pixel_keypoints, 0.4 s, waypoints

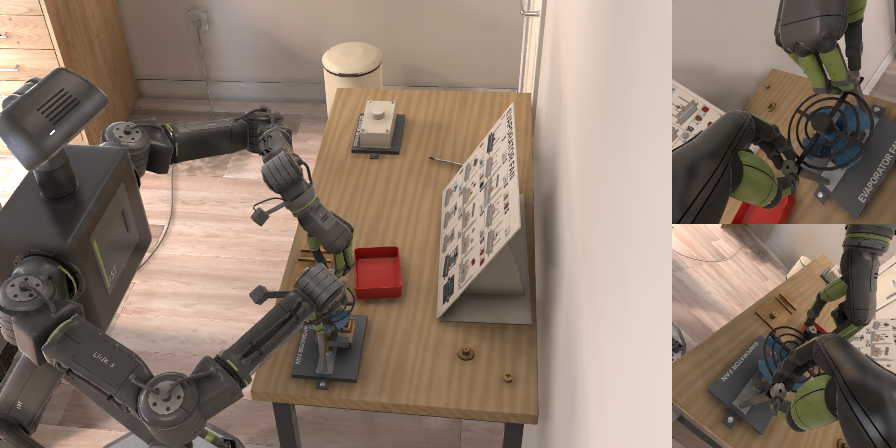R -31 185 1600, 7 76 65, -1 -65 76, 12, tips 14 34 124, 23 61 125, 7 60 125, -10 40 63, -21 40 57. L -10 92 1707, 7 75 65, -83 -32 46, 11, tips 15 -33 124, 24 -60 125, 6 -58 124, -10 -40 63, -21 -39 57. Base. Camera 2193, -7 -75 -65

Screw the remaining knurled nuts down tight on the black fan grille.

R477578499478650504486642496t503514495i499494498m499493497r500500495l500500497 L490499500494562500495572499t502483494i498507498m500505498r500500495l500499496 B500500500
